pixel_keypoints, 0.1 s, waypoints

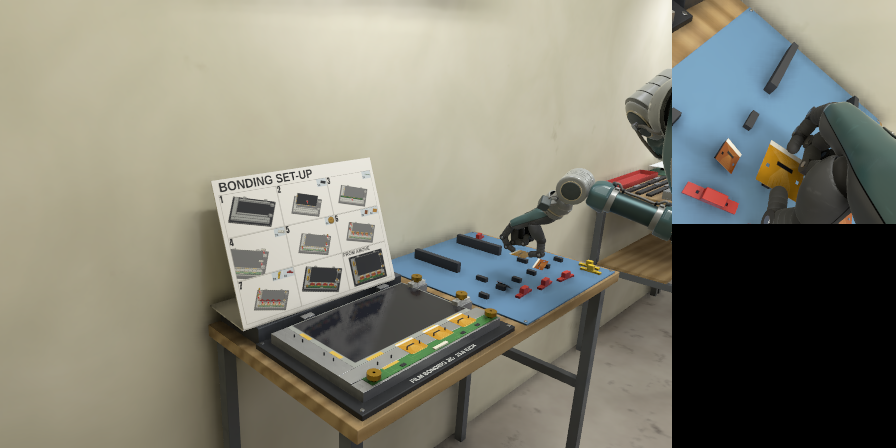R 463 80 1366, 0 96 29, -67 -22 71, 21, tips 16 21 106, 17 71 107, 6 43 70, -10 41 62, -21 39 56. Base. Camera 565, 1 -95 -30

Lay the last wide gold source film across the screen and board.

R681481483683554486671548482t500500499i500499499m500500500r500499501l500500500 B500500500
